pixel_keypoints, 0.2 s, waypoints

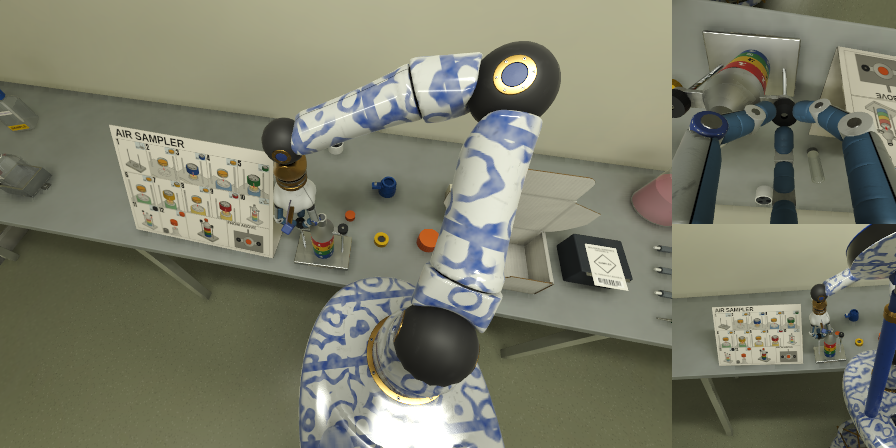R -86 -11 717, 0 50 87, -83 -48 27, 18, tips 0 -17 147, 15 9 147, -14 8 147. Base. Head -6 60. Camera 781, 0 -50 -87

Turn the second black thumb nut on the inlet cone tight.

R457448507468499505460487507t500501500i500499500m500500500 B500500500
